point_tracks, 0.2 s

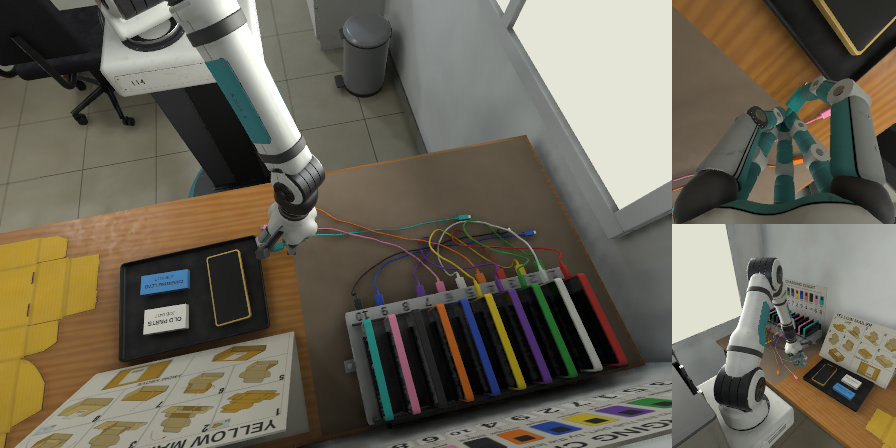R -104 38 778, -17 45 87, -8 -89 45, 0, tips 0 -9 148, 42 -14 146, 7 1 149, -3 7 150, -8 -3 151. Base. Camera 1599, -2 -39 -92
0: (292.2, 214.7, 0.673)
1: (289.2, 243.8, 0.773)
2: (289.0, 235.8, 0.782)
3: (0.000, -0.009, 0.148)
4: (0.042, -0.014, 0.146)
5: (0.007, 0.001, 0.149)
6: (-0.003, 0.007, 0.150)
7: (-0.008, -0.003, 0.151)
base: (0.000, 0.000, 0.000)

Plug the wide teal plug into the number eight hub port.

0: (295.9, 211.5, 0.670)
1: (292.2, 242.4, 0.769)
2: (291.4, 234.4, 0.778)
3: (0.000, 0.000, 0.142)
4: (0.035, -0.011, 0.144)
5: (-0.004, -0.006, 0.143)
6: (0.005, -0.007, 0.143)
7: (0.008, 0.003, 0.143)
